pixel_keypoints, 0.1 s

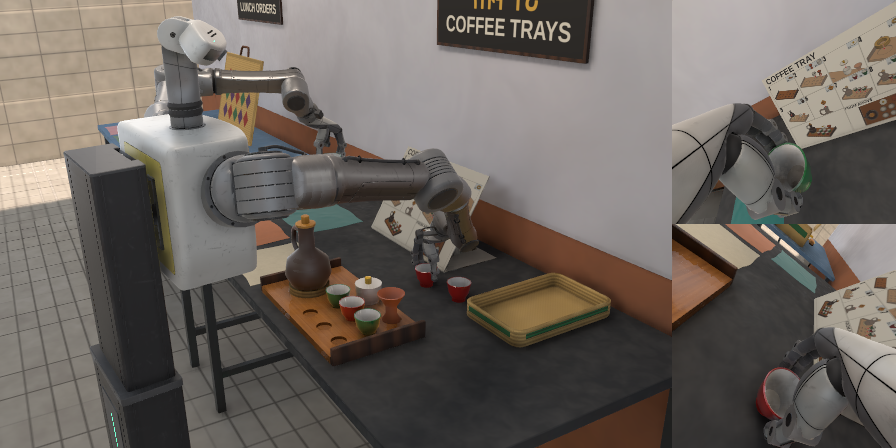R 248 129 1829, 5 93 36, -33 -33 89, 66, tips 12 11 134, 25 95 136, 6 91 135, -11 43 71. L -16 -194 1977, 5 93 36, -70 29 -65, 49, tips 13 -17 134, 26 -81 136, 7 -82 135, -11 -47 60. Base. Camera 828, -4 -93 -36

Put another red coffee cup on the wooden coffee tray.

R588508500594577502583560498t501504500i500496500m500495500r500500500 L492342500487404502500399498t503490499i499505499m500505499r500500500 B500500500
